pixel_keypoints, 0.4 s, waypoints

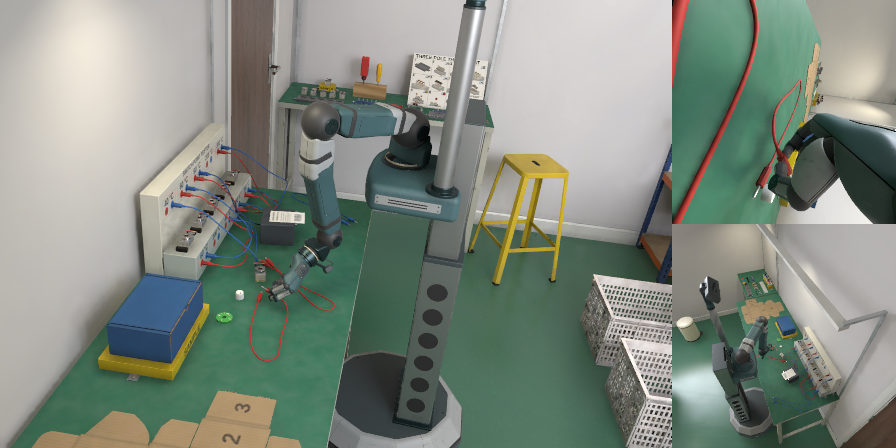R -189 196 1725, -82 47 32, -8 47 -88, 1, tips 19 34 106, 19 57 108, 6 45 63. Base. Camera 1824, 8 -88 -47

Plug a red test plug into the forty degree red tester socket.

R466573499433599497431603501t499502500i500497499m500500502 B500500500
